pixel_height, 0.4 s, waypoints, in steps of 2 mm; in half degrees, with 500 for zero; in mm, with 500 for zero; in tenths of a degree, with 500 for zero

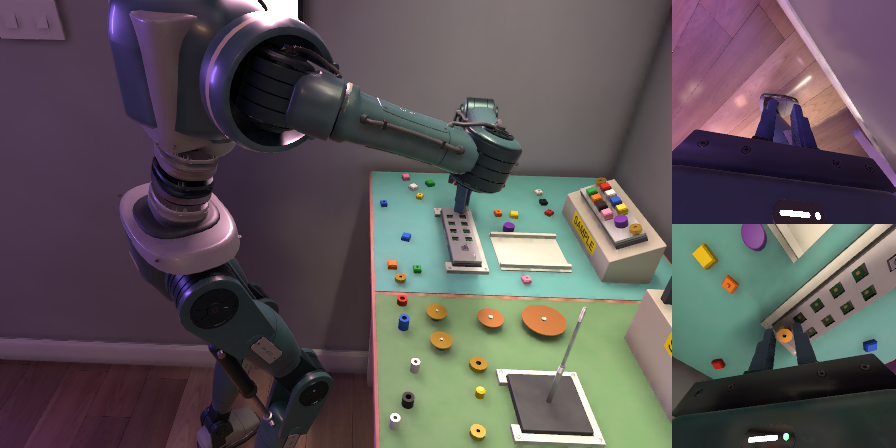R 283 615 962, 0 100 0, -50 0 -87, 26. L -422 1051 1098, -1 100 -3, 84 3 55, 21. Base. Camera 1454, 1 57 82, 100 -1 0

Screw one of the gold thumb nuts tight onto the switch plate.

R461203420500398500500 L184303202 B500500500
